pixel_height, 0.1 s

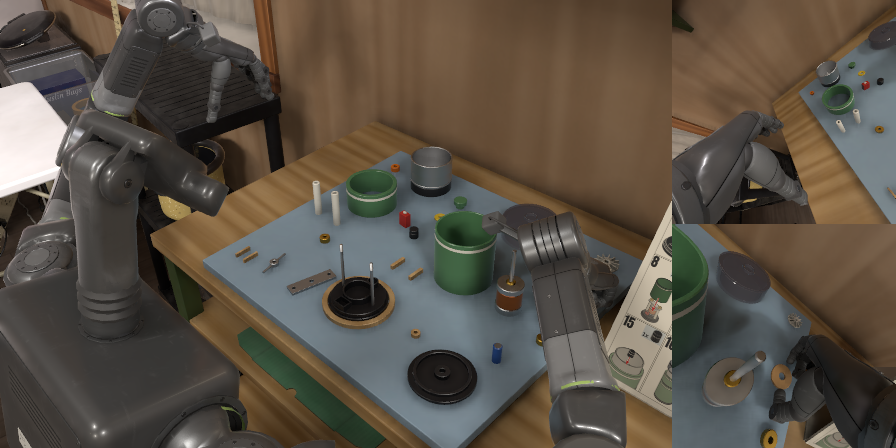R 301 725 745, 0 100 0, 74 0 68, 27, tips 16 18 107, 16 75 107, 6 44 74, -10 40 66, -21 39 59. L -196 514 1073, 0 100 0, -74 0 -67, 96, tips 15 12 123, 21 -106 124, 4 -106 125, -13 -107 122, -28 -104 102. Base. Camera 745, -4 59 81, 100 6 0

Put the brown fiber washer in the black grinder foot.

R566313017500500500499t500500499i500500500m500500500r500500501l500500500 L239103231500500500500 B500500500
